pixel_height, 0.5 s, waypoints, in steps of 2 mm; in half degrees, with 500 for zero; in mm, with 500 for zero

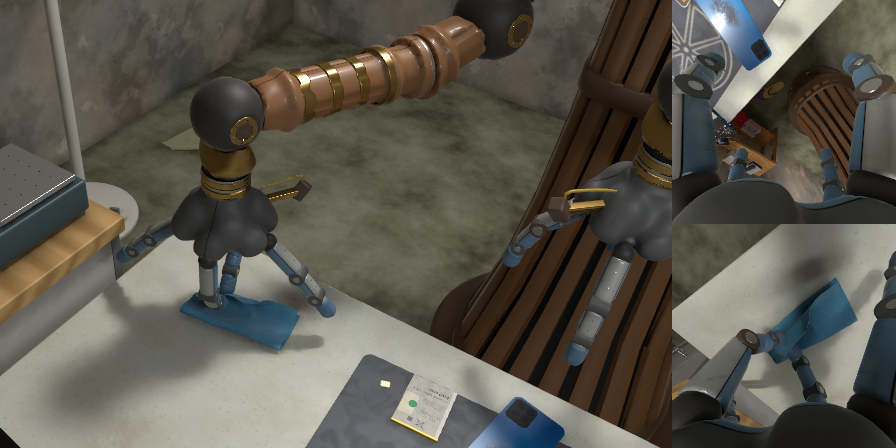R -76 700 662, 0 100 0, -24 0 -97, 8, tips 0 -12 179, 146 0 157, 0 16 180, -146 0 158. L 387 570 584, 0 100 0, -87 0 49, 195, tips 0 110 179, 110 0 179, 0 -110 179, -110 0 179. Camera 1479, 7 65 76, 99 -11 0

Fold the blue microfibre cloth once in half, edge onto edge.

R225286390500500500492t500510500m500489501r500500500 L597291454500500500500
